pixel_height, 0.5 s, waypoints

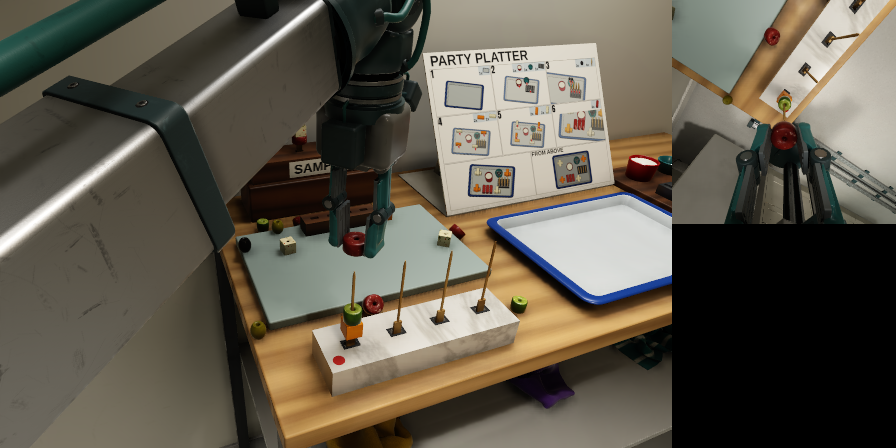R 28 255 404, 0 100 0, 87 0 -49, 26. Base. Camera 442, 1 52 86, 100 -3 0

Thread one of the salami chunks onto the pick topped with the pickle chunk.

R354271140500500500495 B500500500
